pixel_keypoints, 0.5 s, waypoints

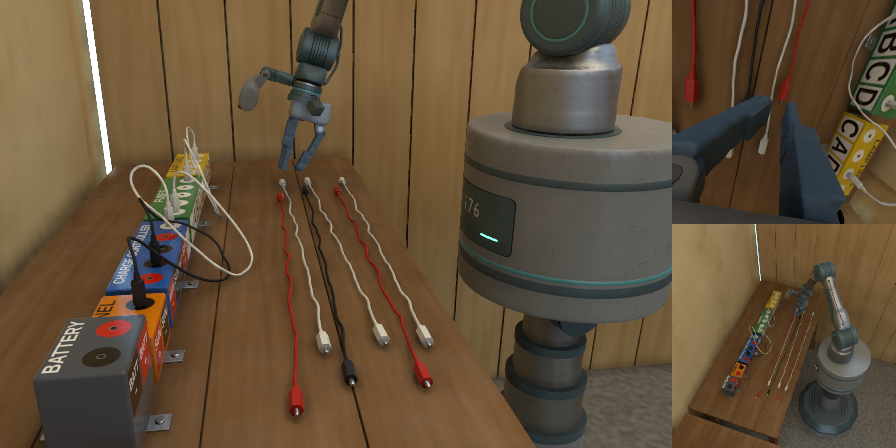R -105 -125 1267, -27 95 14, -95 -24 -21, 17. Base. Camera 1160, 0 -94 -34

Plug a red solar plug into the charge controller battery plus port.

R455367480 B500500500
